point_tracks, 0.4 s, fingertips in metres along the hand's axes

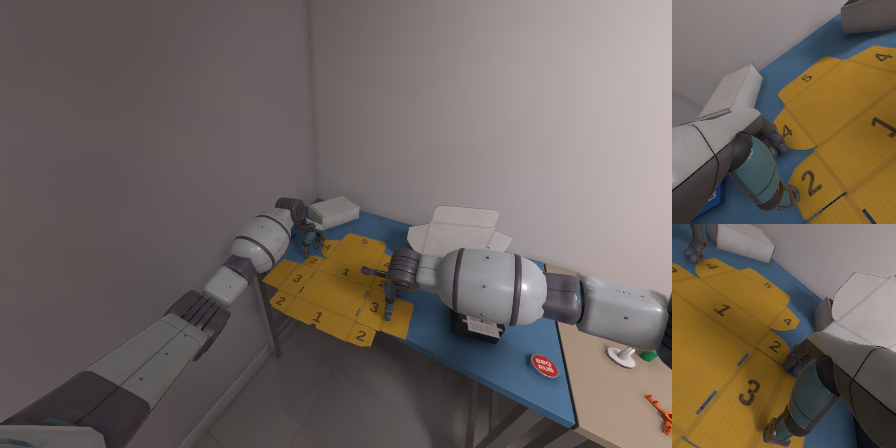R 184 259 776, -4 90 44, 38 -40 84, 97, tips 21 0 154, 30 116 155, 5 118 154. L -99 112 1008, -7 90 44, -53 34 -78, 60, tips 22 -17 153, 30 -96 155, 6 -98 154. Base. Head 15 33. Camera 1546, 0 -84 -54
0: (396.3, 272.1, 0.723)
1: (387.1, 313.8, 0.727)
2: (393.5, 289.9, 0.825)
3 thumb: (0.021, 0.000, 0.154)
4 index: (0.030, 0.116, 0.155)
5 middle: (0.005, 0.118, 0.154)
10: (312.9, 224.1, 0.955)
11: (306.4, 253.0, 0.977)
12: (317.5, 245.1, 1.039)
13 thumb: (0.022, -0.017, 0.153)
14 index: (0.030, -0.096, 0.155)
15 middle: (0.006, -0.098, 0.154)
base: (0.000, 0.000, 0.000)
head: (0.260, 0.575)

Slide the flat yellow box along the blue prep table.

0: (390.0, 275.7, 0.714)
1: (378.9, 317.1, 0.719)
2: (388.9, 294.4, 0.813)
3 thumb: (0.022, -0.001, 0.154)
4 index: (0.030, 0.116, 0.154)
5 middle: (0.006, 0.114, 0.154)
10: (314.6, 223.2, 0.966)
11: (306.8, 251.5, 0.988)
12: (319.4, 244.2, 1.049)
14 index: (0.030, -0.102, 0.155)
